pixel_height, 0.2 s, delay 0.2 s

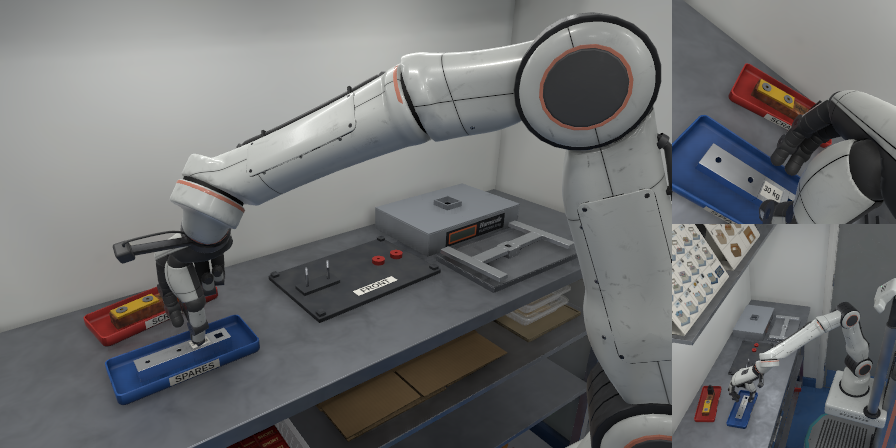R -247 461 669, 0 100 -1, -56 1 83, 42, tips 21 35 177, 34 98 178, 9 98 178, -14 57 94, -30 56 85. Base. Camera 531, -1 40 92, 100 3 0

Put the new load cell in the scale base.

R181336049500500500499t500500499i500500500m500500499r500500500l500500500 B500500500
